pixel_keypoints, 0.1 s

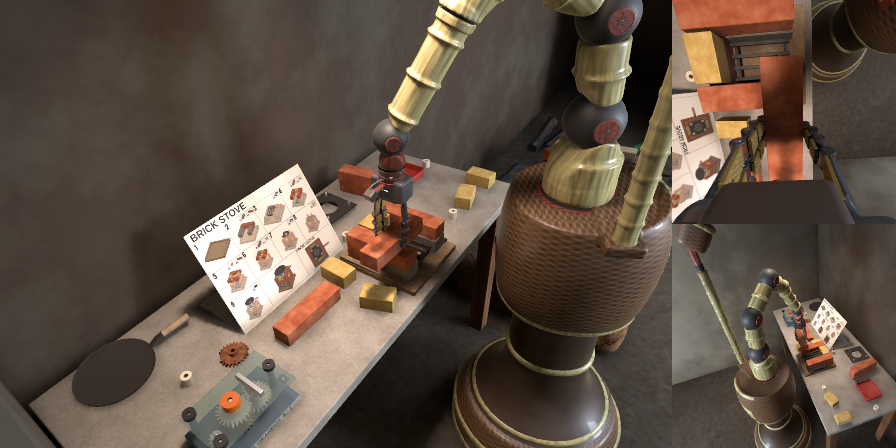R 146 29 1222, 8 80 59, 76 33 -56, 54. Base. Camera 949, -9 -80 -59

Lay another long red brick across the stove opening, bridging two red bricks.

R566440521557492517577503524 B500500500
